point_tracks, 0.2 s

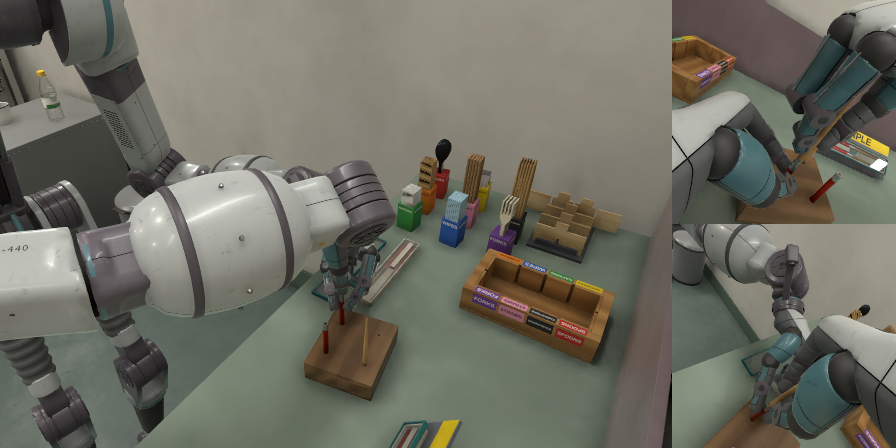R 10 88 827, 1 81 58, 6 -58 81, 5, tips 21 40 153, 24 76 155, 9 54 93. L 12 136 873, -19 90 -39, -98 -13 18, 0, tips 22 -46 153, 25 -70 154, 9 -56 79. Camera 706, 0 -81 -58
0: (340.8, 216.6, 0.757)
1: (340.8, 280.8, 0.817)
2: (341.6, 270.7, 0.837)
3: (0.021, 0.040, 0.153)
4: (0.024, 0.076, 0.155)
5: (0.009, 0.054, 0.093)
10: (353.6, 237.9, 0.920)
11: (336.1, 299.3, 0.875)
12: (347.2, 301.1, 0.872)
13: (0.022, -0.046, 0.153)
14: (0.025, -0.070, 0.154)
15: (0.009, -0.056, 0.079)

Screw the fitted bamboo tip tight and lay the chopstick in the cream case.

0: (341.4, 216.1, 0.760)
1: (343.9, 280.0, 0.820)
2: (338.4, 270.8, 0.839)
4: (0.024, 0.077, 0.155)
5: (0.009, 0.055, 0.092)
10: (353.8, 237.9, 0.921)
11: (336.2, 299.3, 0.876)
12: (347.4, 301.0, 0.872)
13: (0.023, -0.058, 0.149)
14: (0.027, -0.059, 0.150)
